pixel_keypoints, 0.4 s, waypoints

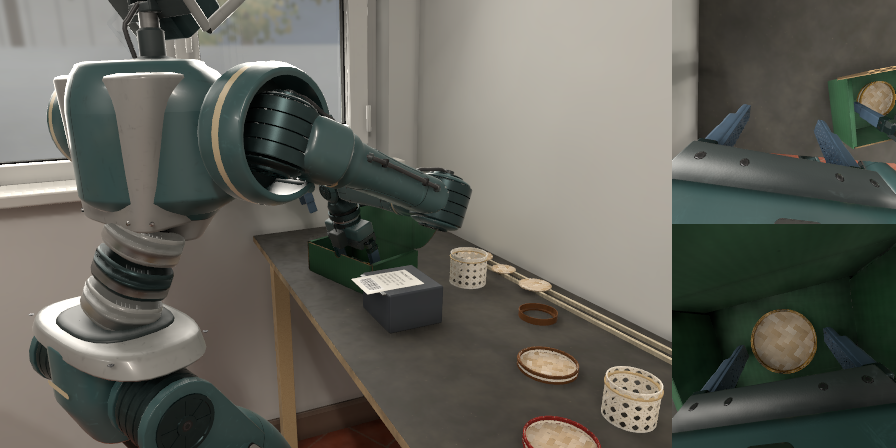R 54 96 1176, 25 85 46, 64 21 -74, 106. L -73 -53 1337, 30 90 33, 27 25 -93, 90. Base. Camera 454, -2 -96 -29

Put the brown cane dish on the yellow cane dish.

R514442458507505464548525456 L456403500 B500500500
